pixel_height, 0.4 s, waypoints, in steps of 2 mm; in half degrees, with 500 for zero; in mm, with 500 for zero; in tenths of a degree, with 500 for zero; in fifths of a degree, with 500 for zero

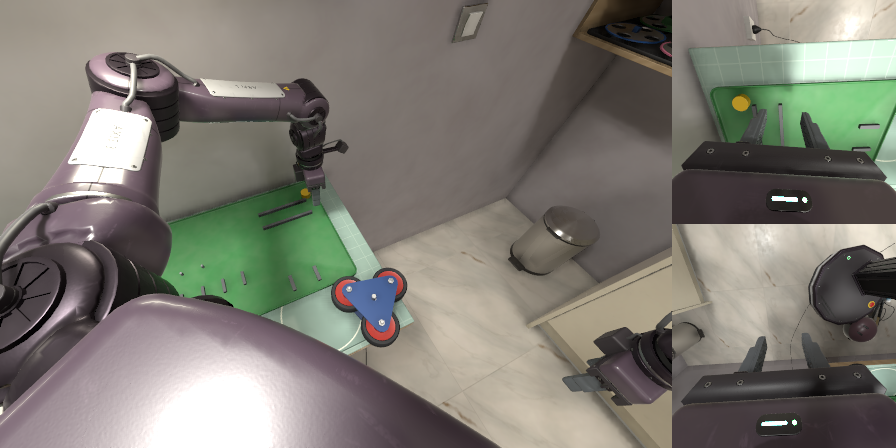R 409 497 55, -1 100 0, -91 0 -42, 50. L -65 577 522, 0 100 0, 29 0 -96, 48. Base. Head 30 54. Camera 1471, 0 81 58, 100 0 0

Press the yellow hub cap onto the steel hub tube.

R586373487499498500500 L305180441500443500500 B500499500 E500500
